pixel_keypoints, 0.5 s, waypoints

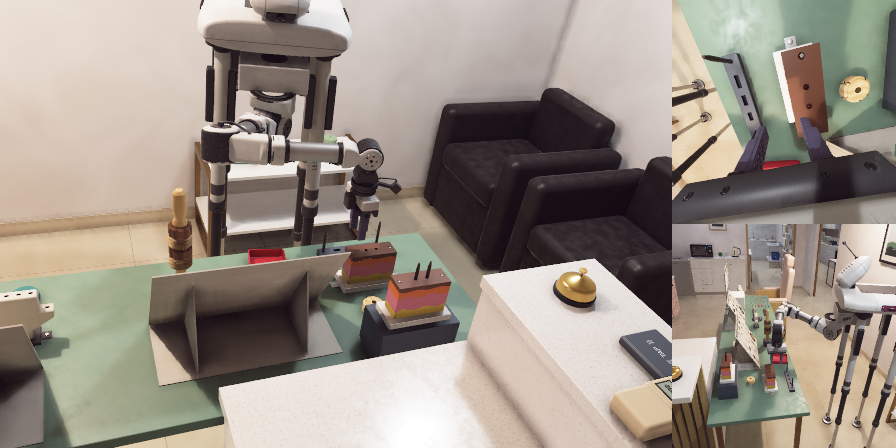R 57 16 1666, -11 84 54, 35 54 -76, 45. Base. Camera 1061, 12 -83 -55

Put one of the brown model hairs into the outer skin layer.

R496432529489484523494496534 B499500500
